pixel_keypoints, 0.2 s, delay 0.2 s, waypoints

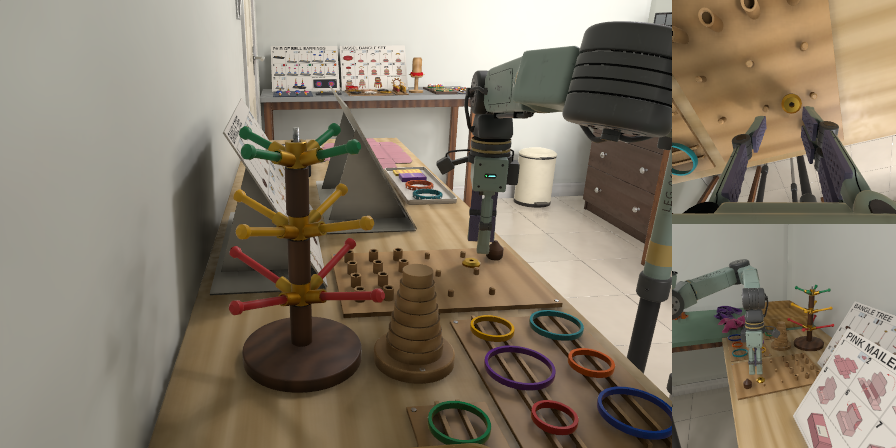R 254 23 942, 1 94 34, 19 -33 92, 46. Base. Camera 399, 0 -94 -34

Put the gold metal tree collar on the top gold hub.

R647417506636526510646508502 B500500500
